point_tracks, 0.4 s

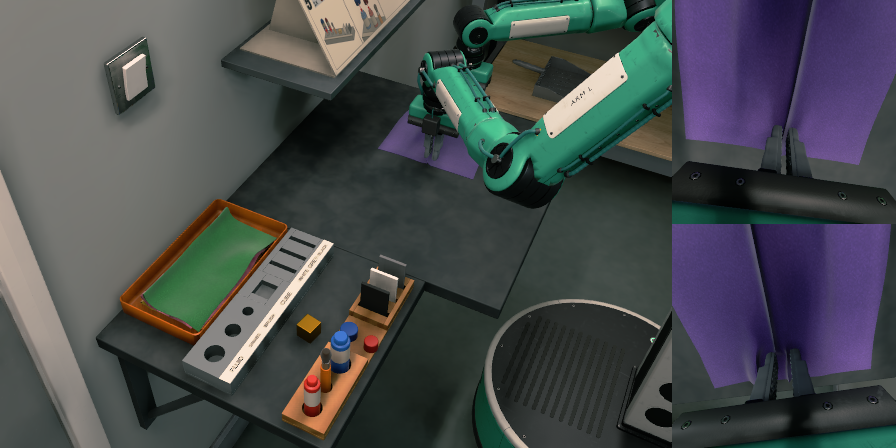R 289 -271 1648, -2 72 69, -90 -32 31, 16. L 207 -154 1524, -2 72 70, 89 33 -32, 6. Base. Camera 947, 2 -72 -69
0: (466.0, 61.8, 1.565)
1: (465.9, 109.1, 1.643)
2: (451.3, 105.1, 1.654)
10: (437.6, 105.4, 1.440)
11: (436.8, 153.5, 1.520)
12: (425.4, 149.9, 1.528)
base: (0.000, 0.000, 0.000)

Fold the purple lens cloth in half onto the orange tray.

0: (466.8, 56.9, 1.556)
1: (467.8, 104.7, 1.633)
2: (451.3, 100.2, 1.645)
10: (436.6, 105.1, 1.440)
11: (434.8, 152.9, 1.520)
12: (425.7, 150.0, 1.527)
